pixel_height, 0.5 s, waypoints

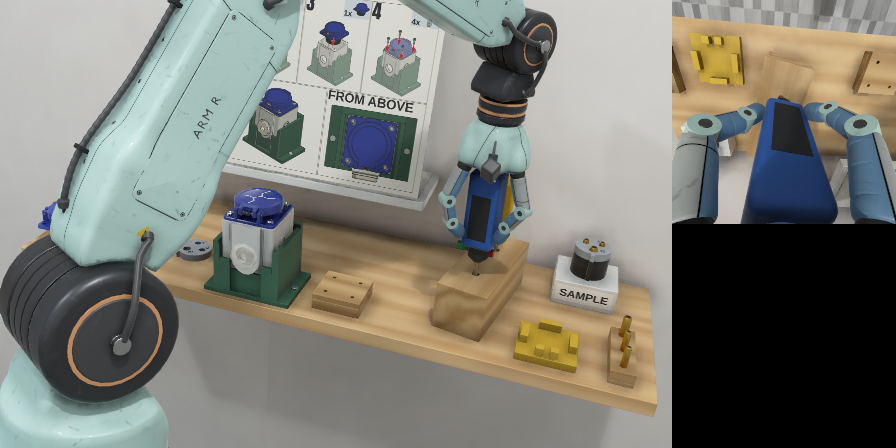R 221 445 885, -1 100 0, -71 -1 70, 43, tips 0 -29 147, 26 16 147, -25 15 147. Base. Camera 591, 3 46 89, 100 -6 0

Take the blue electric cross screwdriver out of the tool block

R482213163500500500483t500528486i466479479m533482480 B500500500
